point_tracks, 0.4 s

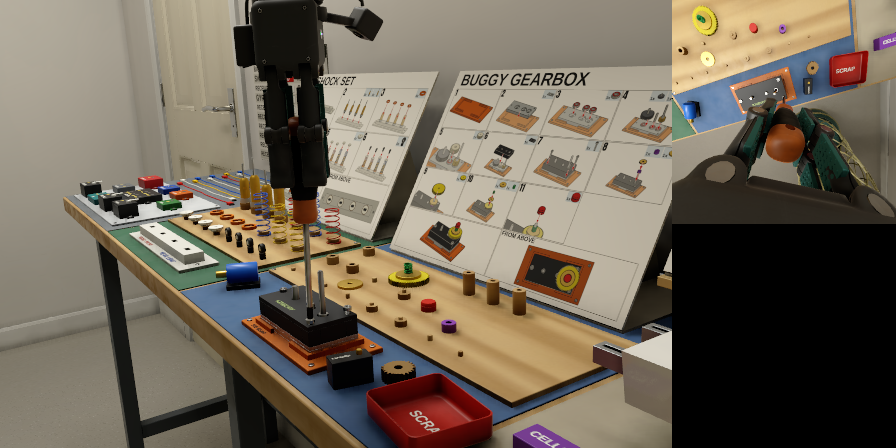R -34 -57 646, 6 97 24, -6 25 -97, 30. Camera 291, -6 -97 -24
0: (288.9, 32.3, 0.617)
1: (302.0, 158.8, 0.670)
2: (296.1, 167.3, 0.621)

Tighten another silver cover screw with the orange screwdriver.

0: (288.3, 34.9, 0.616)
1: (315.9, 162.4, 0.657)
2: (280.5, 168.8, 0.633)
